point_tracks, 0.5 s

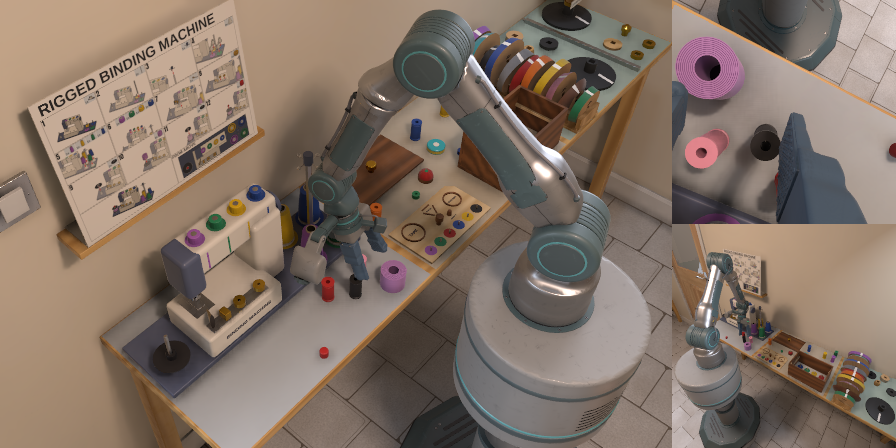R 56 103 1587, 26 77 59, -53 62 -58, 68. Base. Camera 1341, 0 -68 -74
0: (347.5, 228.5, 1.516)
1: (371.5, 257.9, 1.613)
2: (350.8, 284.9, 1.562)
base: (0.000, 0.000, 0.000)

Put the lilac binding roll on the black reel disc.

0: (363.6, 218.4, 1.542)
1: (388.4, 247.4, 1.636)
2: (368.7, 274.2, 1.586)
